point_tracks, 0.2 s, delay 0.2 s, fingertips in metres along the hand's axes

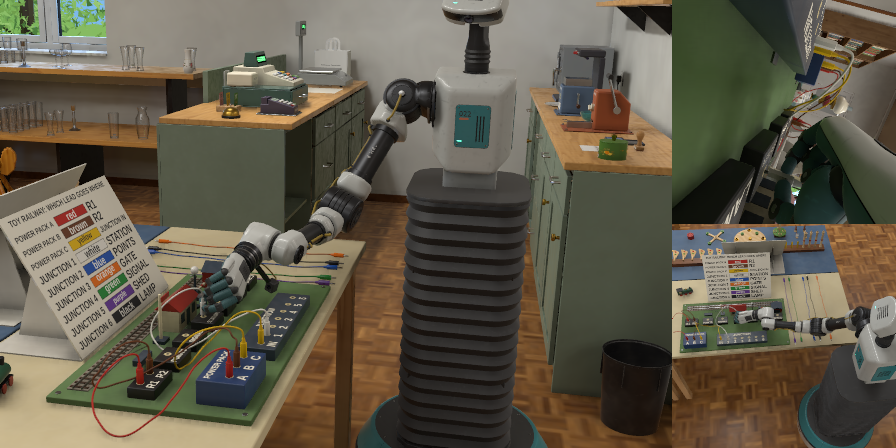R -282 173 1637, -83 50 -24, 40 25 -88, 0, tips 17 36 106, 19 56 108, 7 46 62, -10 43 56, -22 42 51. Base. Camera 1416, 2 -96 -26
0: (248.1, 277.0, 1.666)
1: (196.7, 305.3, 1.646)
2: (199.2, 308.7, 1.628)
3 thumb: (0.017, 0.036, 0.106)
4 index: (0.019, 0.056, 0.108)
5 middle: (0.007, 0.046, 0.062)
6 ring: (-0.010, 0.043, 0.056)
7 little: (-0.022, 0.042, 0.051)
base: (0.000, 0.000, 0.000)

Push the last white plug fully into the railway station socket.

0: (248.7, 283.3, 1.672)
1: (197.8, 312.3, 1.653)
2: (200.3, 315.7, 1.635)
3 thumb: (0.021, 0.051, 0.097)
4 index: (0.023, 0.040, 0.097)
6 ring: (-0.010, 0.043, 0.057)
